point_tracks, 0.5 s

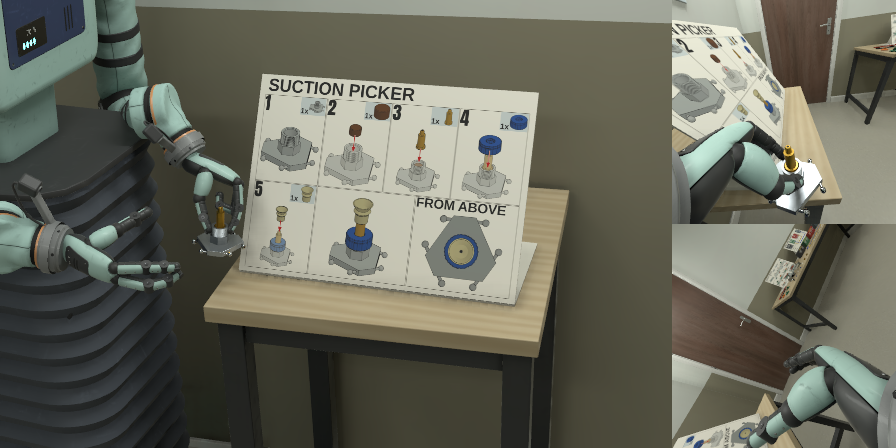R -220 22 1387, 90 -32 30, 44 71 -56, 81, tips 13 -10 103, 18 89 104, 3 90 105. L -168 3 1640, 1 99 -15, -100 0 -9, 10, tips 13 -22 104, 13 -53 105, 6 -38 53. Base. Camera 827, -5 -89 -45
0: (63.2, 272.4, 1.350)
1: (143.6, 212.1, 1.415)
2: (171.9, 270.2, 1.359)
3: (0.013, -0.010, 0.103)
4: (0.018, 0.089, 0.104)
5: (0.003, 0.090, 0.105)
10: (220.1, 145.2, 1.658)
11: (209.5, 225.4, 1.639)
12: (230.4, 225.4, 1.642)
13: (0.013, -0.022, 0.104)
14: (0.013, -0.053, 0.105)
15: (0.006, -0.038, 0.053)
base: (0.000, 0.000, 0.000)

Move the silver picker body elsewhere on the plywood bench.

0: (64.0, 272.5, 1.350)
1: (144.3, 212.1, 1.415)
2: (172.7, 270.2, 1.359)
10: (271.6, 182.4, 1.636)
11: (268.0, 264.2, 1.616)
12: (281.8, 263.7, 1.619)
13: (0.015, -0.042, 0.097)
14: (0.016, -0.033, 0.097)
